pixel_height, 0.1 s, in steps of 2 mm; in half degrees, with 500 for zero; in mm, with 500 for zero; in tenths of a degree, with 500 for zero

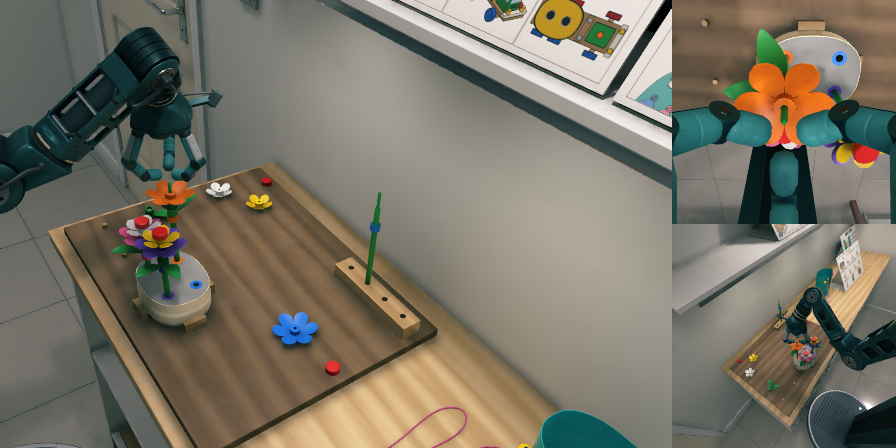R -234 582 867, 0 100 0, 11 0 -99, 19, tips 0 -18 136, 15 9 136, -15 9 136. Base. Camera 1634, 4 61 80, 100 -7 0

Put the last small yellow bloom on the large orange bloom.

R168173528501499498501t500501500i500500500m500500500 B500500500
